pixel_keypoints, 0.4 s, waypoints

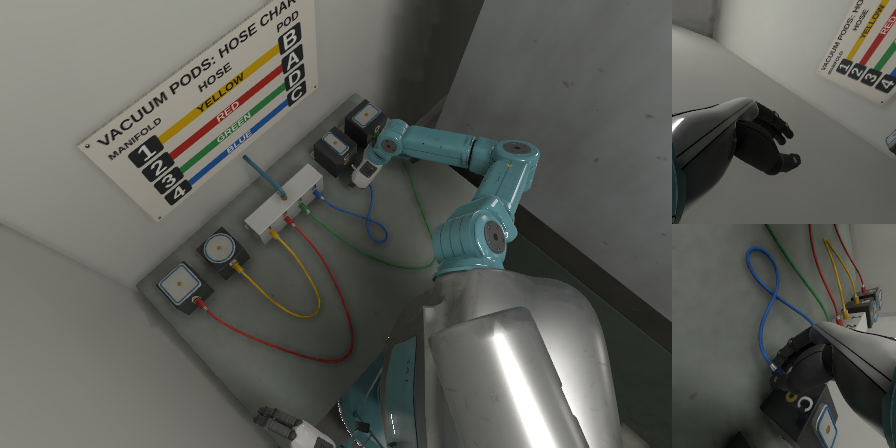R 71 -142 1262, -10 -14 99, -59 81 6, 10, tips 14 33 125, 24 57 125, 7 58 126. L -130 372 833, -88 -13 46, 29 63 72, 25, tips 15 -26 124, 24 -67 126, 6 -67 125. Base. Camera 1181, 1 -35 -94

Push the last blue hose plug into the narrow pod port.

R520412501524418503521427502t500512496i499494498m500494497 L485825500t500500500i500500500m500499500
